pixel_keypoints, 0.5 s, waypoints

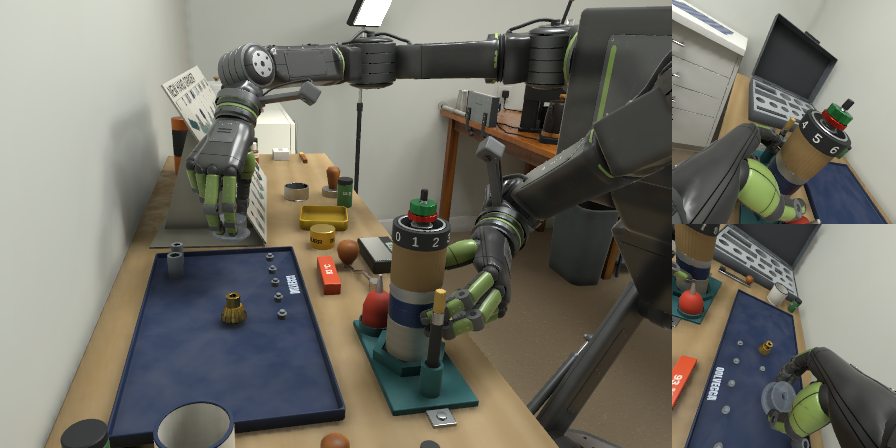R -144 -6 732, -3 94 35, -21 33 -92, 36, tips 15 21 124, 24 71 126, 6 73 125, -10 42 57, -22 42 51. L 89 85 569, -89 43 -12, -28 -34 89, 68, tips 15 -5 125, 24 -88 125, 7 -88 125, -10 -40 66, -21 -39 60. Base. Camera 350, 3 -94 -35

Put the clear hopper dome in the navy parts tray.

R395435531404546520392562541t500507499i500497500m500496499r500500500l501499500 L673542500565588497597643504t501500500i500499501m500500500r500500500l500500500 B500500500
